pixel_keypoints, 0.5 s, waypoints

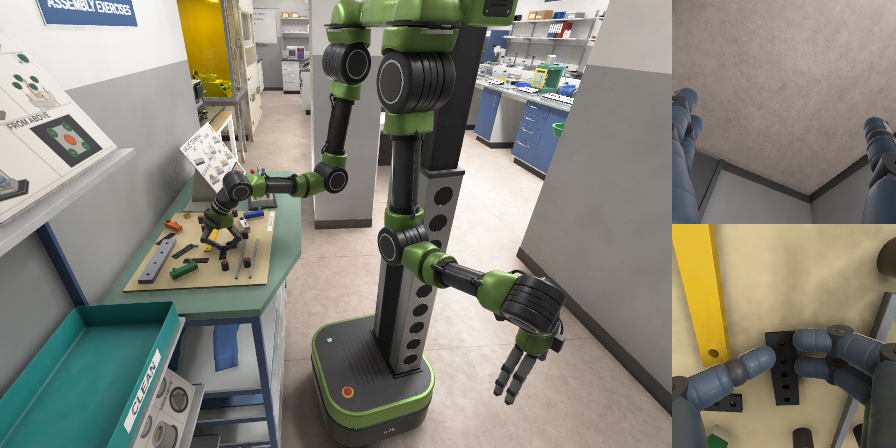R -378 83 1106, -2 87 50, 97 -10 22, 12, tips 0 -15 129, 12 15 130, -12 15 130. L 388 308 676, 4 88 47, 81 -30 50, 126, tips 0 75 145, 12 -74 147, -12 -74 147. Base. Camera 649, 2 -86 -51

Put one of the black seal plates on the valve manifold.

R379463476383512478389511476t500503499i500498499m500497499 L700657500 B500500500
